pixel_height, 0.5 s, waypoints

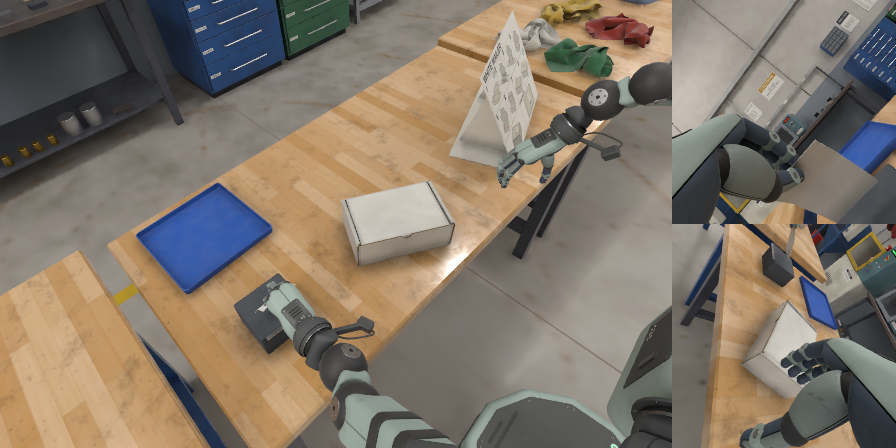R 357 612 616, 0 100 0, -100 0 -4, 70, tips 12 -2 104, 17 81 105, 3 80 105, -11 81 102. L -147 625 365, -47 70 53, 46 71 -53, 0, tips 12 -34 103, 19 -43 104, 6 -42 104, -9 -36 47. Base. Camera 814, -5 76 65, 100 7 0

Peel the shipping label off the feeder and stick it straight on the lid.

R523180202500500500501t500500500i500500500m500499501r500500500 L279293194t502489495i499507497m499508495r500500500 B500500500
